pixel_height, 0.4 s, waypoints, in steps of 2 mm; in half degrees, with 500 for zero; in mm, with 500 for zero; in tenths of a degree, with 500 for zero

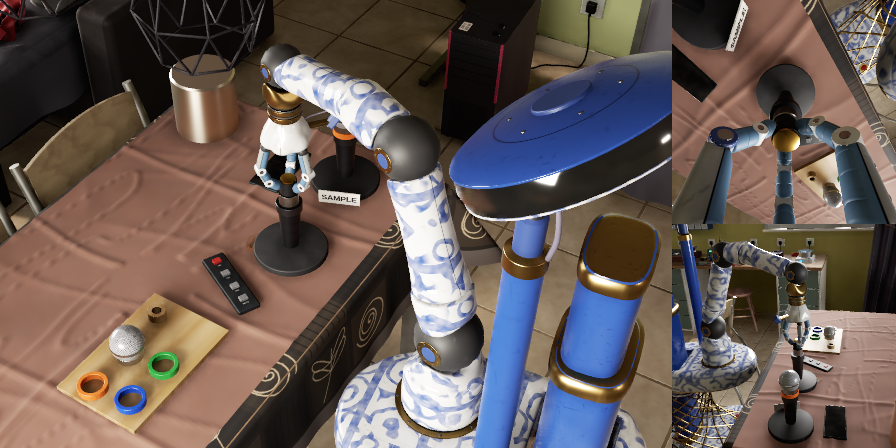R -90 1181 1389, 0 100 1, -17 1 -99, 25, tips 0 -18 146, 19 12 146, -18 11 145. Base. Camera 2109, 0 68 73, 100 0 0

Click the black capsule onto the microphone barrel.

R287188454500500500496t500532479i462477469m536479470 B500500500
